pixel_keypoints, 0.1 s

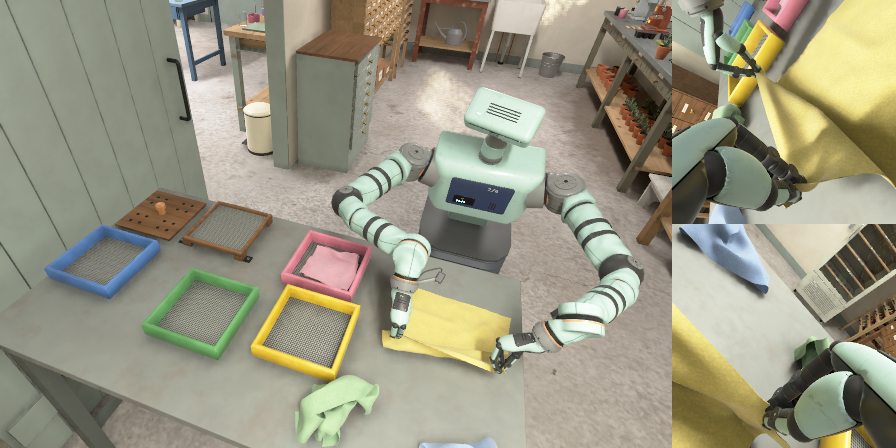R 148 262 938, -4 76 64, -32 60 -73, 0, tips 12 34 105, 16 42 105, 4 39 106. L 376 321 885, -9 86 49, 98 17 -11, 0, tips 10 -38 104, 19 -40 105, 3 -45 107. Base. Camera 858, 4 -77 -63

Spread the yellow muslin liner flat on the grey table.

R565632495559671498557682498t502515494i500488495m500496497 L680671493668728497659725495t504486494i497510496m501508496 B500500500
